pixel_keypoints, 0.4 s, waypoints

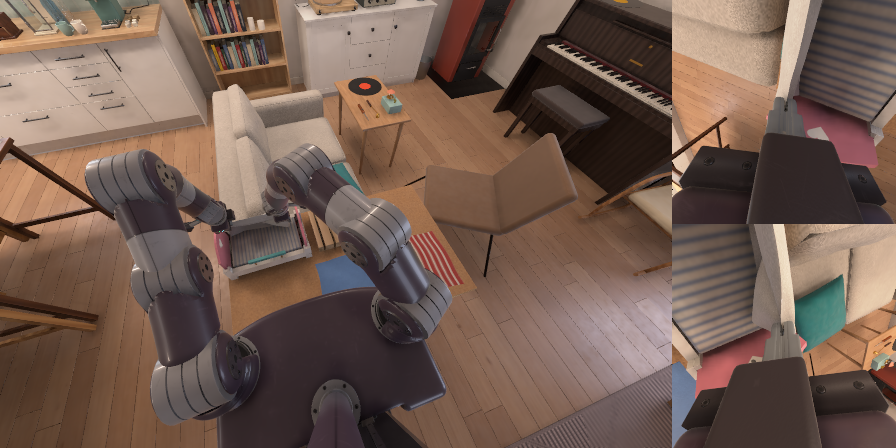R -207 -46 879, -14 10 99, -27 -96 6, 2. L -398 -4 847, -16 18 97, 29 95 -12, 2. Base. Camera 900, 0 -52 -85

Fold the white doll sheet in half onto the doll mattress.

R445488505447492506447488504 L388506509395510509395506506 B500500500
